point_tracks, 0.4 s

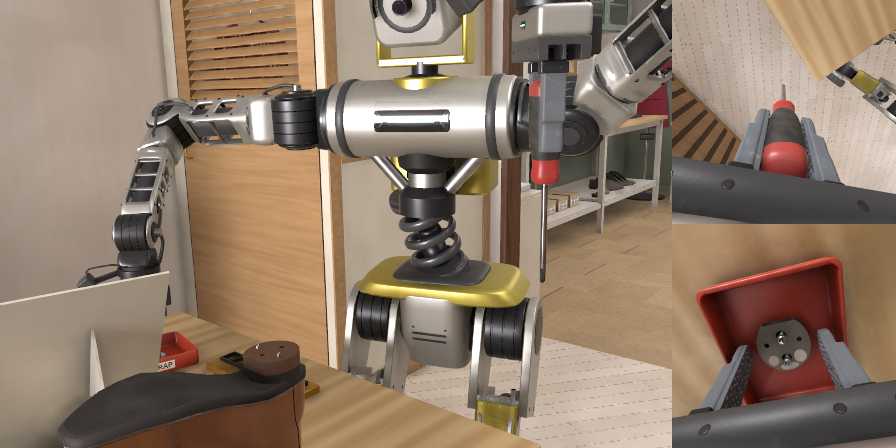R -324 218 1145, 4 98 21, -54 -16 82, 64. L 205 -84 650, 4 98 22, 5 -22 97, 29. Base. Camera 470, -4 -98 -21
0: (139.6, 282.8, 1.119)
1: (154.5, 357.5, 1.110)
2: (139.3, 341.9, 1.179)
10: (548.5, 8.5, 0.624)
11: (538.1, 134.6, 0.674)
12: (551.0, 139.2, 0.626)
base: (0.000, 0.000, 0.000)

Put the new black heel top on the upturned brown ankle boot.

0: (102.8, 259.8, 1.093)
1: (109.7, 337.6, 1.078)
2: (119.5, 319.6, 1.160)
10: (548.6, 8.0, 0.625)
11: (542.0, 135.3, 0.661)
12: (547.3, 137.2, 0.641)
